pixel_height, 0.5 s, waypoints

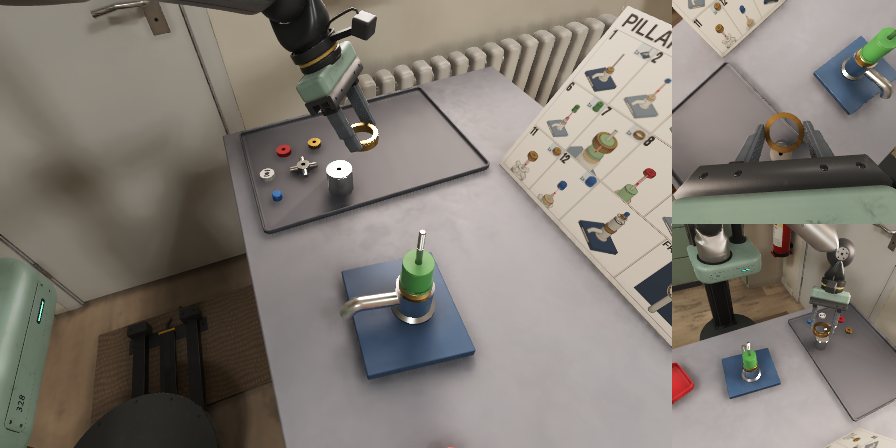R 7 370 501, 41 90 -17, -38 0 -93, 54. Base. Camera 530, -7 76 64, 100 9 0

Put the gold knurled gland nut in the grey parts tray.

R342127080500519500490 B500500500
